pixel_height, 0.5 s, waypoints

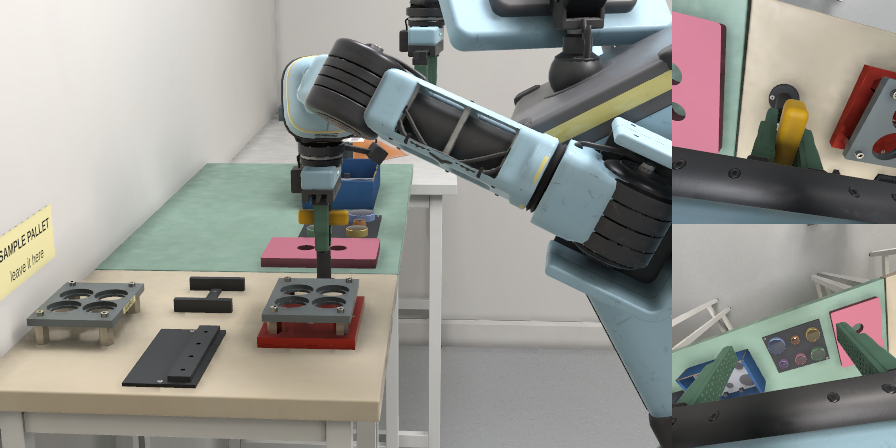R 152 264 1806, 0 100 0, -22 0 -98, 110. L -27 440 1516, 0 100 0, -11 0 -99, 15. Base. Camera 511, 0 26 96, 100 2 0

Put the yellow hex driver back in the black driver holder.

R425095246500500500500 L323239072500500500518 B500500500
